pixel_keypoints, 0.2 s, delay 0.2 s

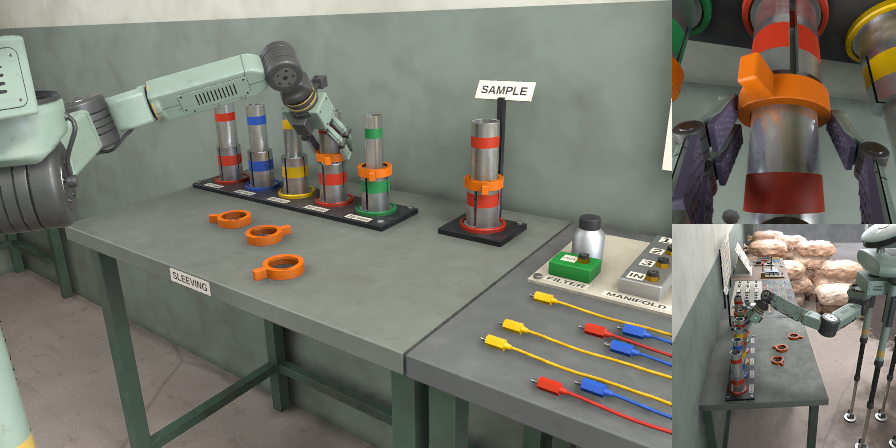R -11 -165 1306, 36 50 78, -87 -12 48, 69. Base. Camera 412, -5 -94 -34

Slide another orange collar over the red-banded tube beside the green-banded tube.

R472340504509395506479392500
